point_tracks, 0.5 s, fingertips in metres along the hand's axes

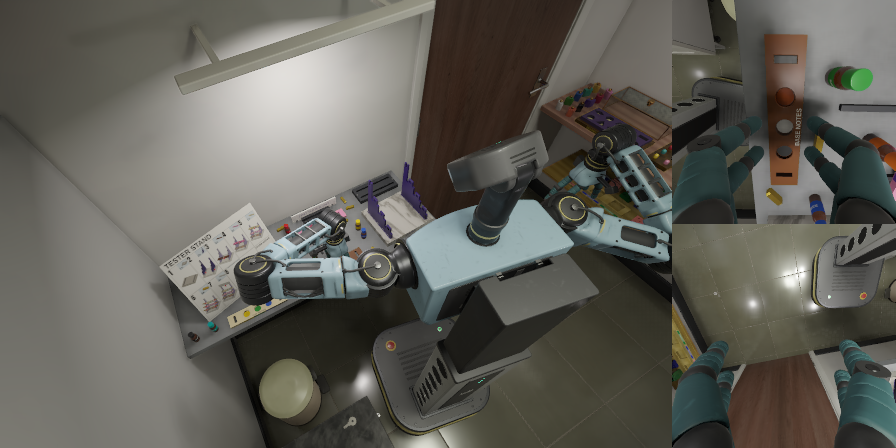R 722 -85 1037, 7 58 81, -96 27 -10, 112, tips 19 -66 131, 19 66 131, -19 66 131, -19 -66 131. L 7 125 1179, 9 59 81, -47 -69 55, 46, tips 19 31 131, 19 -31 131, -19 -30 131, -19 31 131. Base. Camera 1061, -8 -58 -81
0: (591.4, 167.3, 0.940)
1: (589.2, 189.8, 1.044)
2: (551.2, 200.9, 1.031)
3 thumb: (0.019, -0.066, 0.131)
4 index: (0.019, 0.066, 0.131)
5 middle: (-0.019, 0.066, 0.131)
6 ring: (-0.019, -0.066, 0.131)
10: (333.8, 240.0, 1.082)
11: (332.5, 251.8, 1.197)
12: (341.4, 265.9, 1.161)
13 thumb: (0.019, 0.031, 0.131)
14 index: (0.019, -0.031, 0.131)
15 middle: (-0.019, -0.030, 0.131)
16 ring: (-0.019, 0.031, 0.131)
base: (0.000, 0.000, 0.000)

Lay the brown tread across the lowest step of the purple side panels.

0: (591.5, 167.3, 0.940)
1: (589.3, 189.9, 1.044)
2: (551.2, 200.9, 1.031)
10: (334.5, 243.9, 1.101)
11: (333.0, 255.1, 1.216)
12: (341.9, 269.1, 1.180)
13 thumb: (0.019, 0.031, 0.132)
14 index: (0.019, -0.031, 0.132)
15 middle: (-0.019, -0.031, 0.131)
